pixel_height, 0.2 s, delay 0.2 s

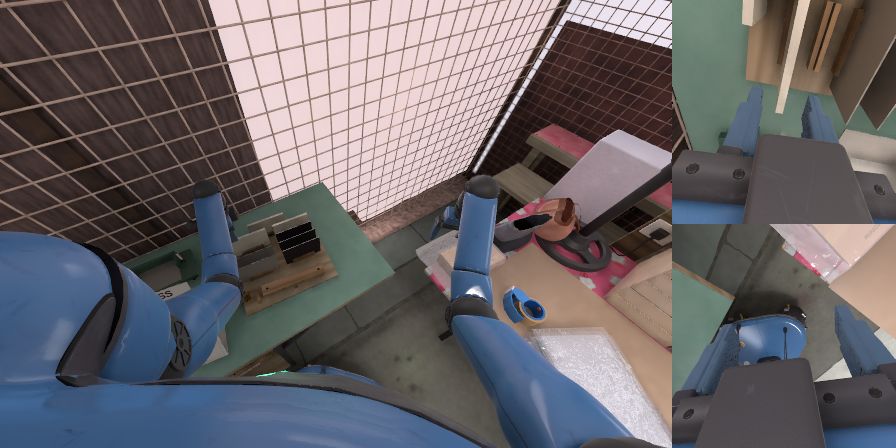R 369 677 439, 0 100 0, 97 0 -24, 94. L -382 753 506, -1 100 2, 45 2 -89, 41. Base. Camera 903, 0 81 59, 100 0 0

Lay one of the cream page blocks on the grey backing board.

R448237226 L242229151499501499500 B500500500
